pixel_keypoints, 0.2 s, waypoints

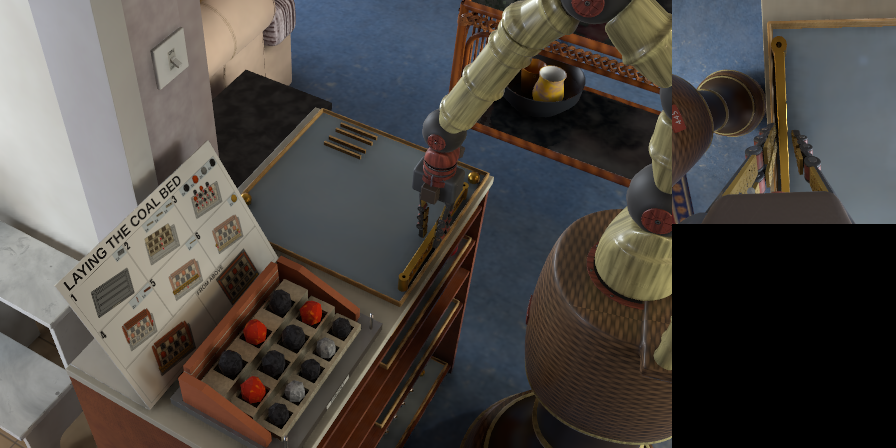R 200 16 1784, -1 68 73, -87 -36 33, 24. Base. Camera 1369, 1 -68 -73

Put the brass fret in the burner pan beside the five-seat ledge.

R599451500602516500584505500 B501500500
